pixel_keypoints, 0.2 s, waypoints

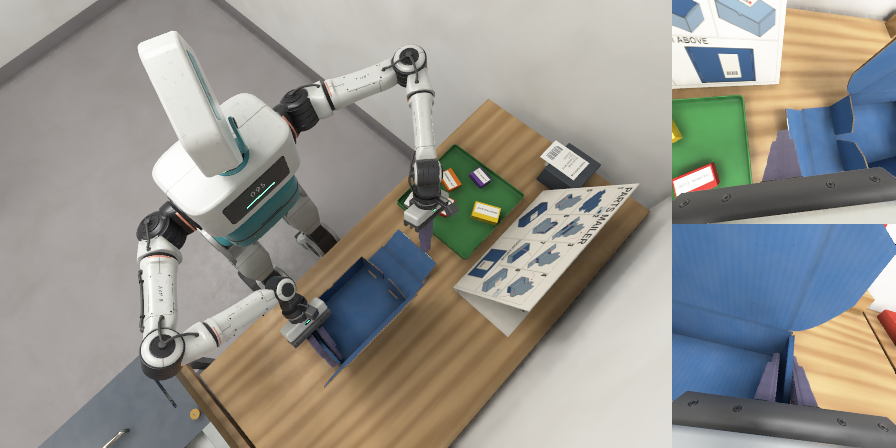R -5 363 1131, 51 78 36, -71 62 -33, 17. L 253 62 1183, 13 71 69, -72 55 -43, 0. Base. Camera 1212, -8 -35 -93

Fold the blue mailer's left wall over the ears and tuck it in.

R474653509501694504493705506 L587488493580540489587532494 B500500500
